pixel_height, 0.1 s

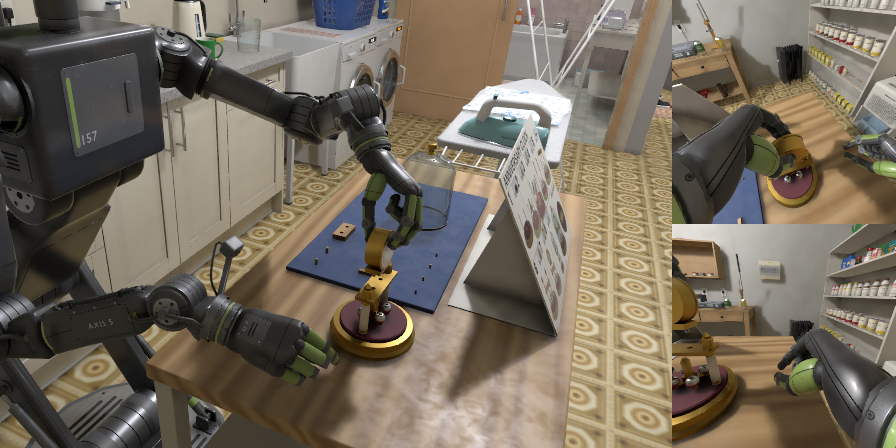R 19 534 594, 73 66 21, 60 -45 -66, 0, tips 15 37 124, 16 57 126, 6 44 75, -10 40 66, -21 39 59. L 97 412 731, -20 86 -47, -90 3 44, 21, tips 15 -28 124, 24 -64 125, 7 -64 126, -10 -42 56, -22 -41 51. Base. Camera 596, 3 47 88, 100 -6 0

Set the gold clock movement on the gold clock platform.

R326356062500500500500t500499500i500500500m500500500r500501500l500500500 L381243172500500500485t503474491i498512496m498514494r500500501l500500500 B500500500
